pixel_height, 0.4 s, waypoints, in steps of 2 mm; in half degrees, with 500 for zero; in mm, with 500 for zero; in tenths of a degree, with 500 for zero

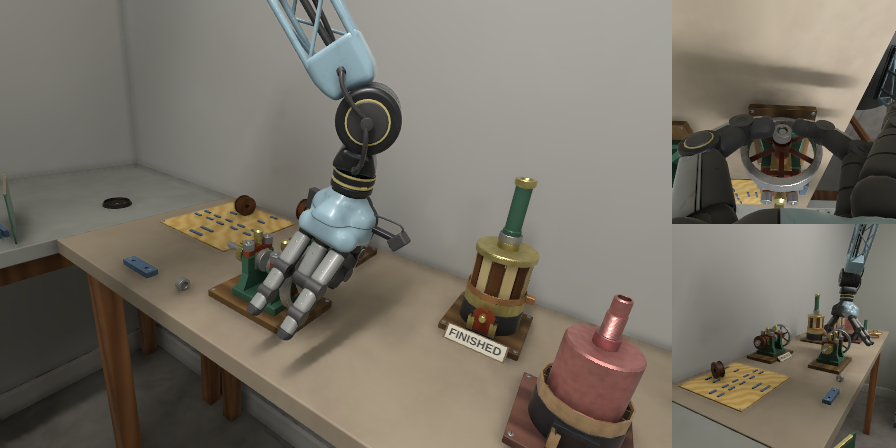R 9 318 527, -14 99 10, -58 0 -82, 19, tips 0 -23 158, 30 124 158, 0 20 160, -30 120 161. Base. Camera 1253, 3 36 93, 100 -9 0

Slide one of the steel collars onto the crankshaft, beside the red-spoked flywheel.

R322289467500498500493t500503500i500499501m500496499r500503497 B500500501
